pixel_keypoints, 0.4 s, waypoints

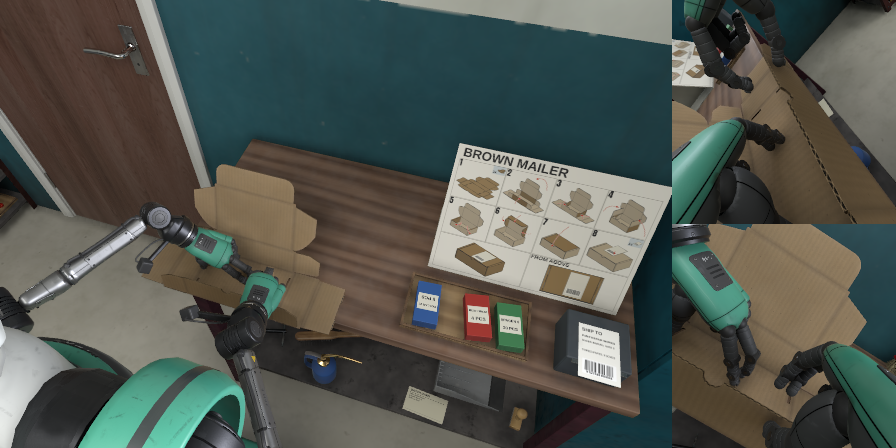R -166 155 1012, -8 32 94, 26 -91 33, 35, tips 16 26 124, 24 75 126, 6 76 125, -10 40 66, -22 39 60. L -260 113 1107, 9 48 87, -94 -24 23, 96, tips 16 12 122, 24 -106 124, 7 -107 124, -10 -40 66, -22 -39 59. Base. Camera 1737, -1 -61 -79

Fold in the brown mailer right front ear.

R438609463421653449430612463t499494501i500499499m500500500r500500500l501500499 L375544511369566508410586512t501496501i501500500m502500501r500500500l500500500 B500500500
